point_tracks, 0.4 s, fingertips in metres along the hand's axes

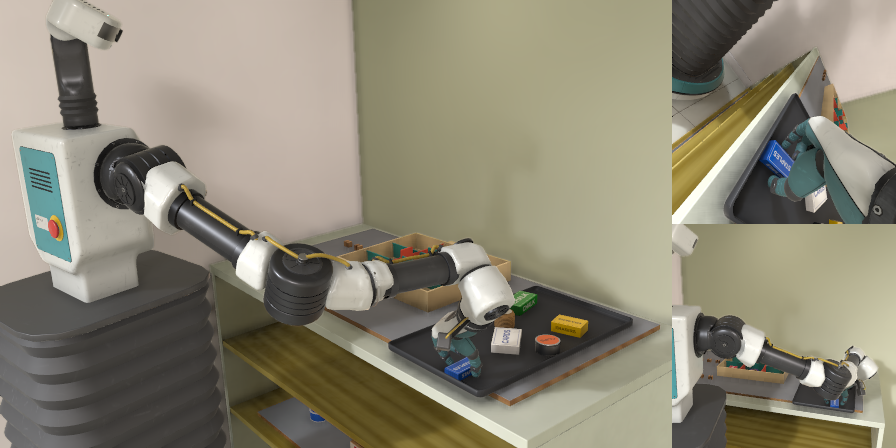R 233 261 1357, 33 81 49, -64 -19 75, 30, tips 15 16 124, 15 78 126, 7 43 74, -10 40 66, -21 39 59. Base. Camera 689, -6 -96 -29
0: (444.1, 315.7, 1.299)
1: (471.2, 368.6, 1.338)
2: (450.7, 359.7, 1.376)
3 thumb: (0.015, 0.016, 0.124)
4 index: (0.015, 0.078, 0.126)
5 middle: (0.007, 0.043, 0.074)
6 ring: (-0.010, 0.040, 0.066)
7 little: (-0.021, 0.039, 0.059)
base: (0.000, 0.000, 0.000)

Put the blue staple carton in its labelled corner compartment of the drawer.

0: (444.2, 315.6, 1.299)
1: (468.8, 367.4, 1.343)
2: (453.2, 360.7, 1.371)
3 thumb: (0.015, 0.024, 0.124)
4 index: (0.015, 0.066, 0.126)
5 middle: (0.007, 0.043, 0.073)
7 little: (-0.021, 0.039, 0.060)
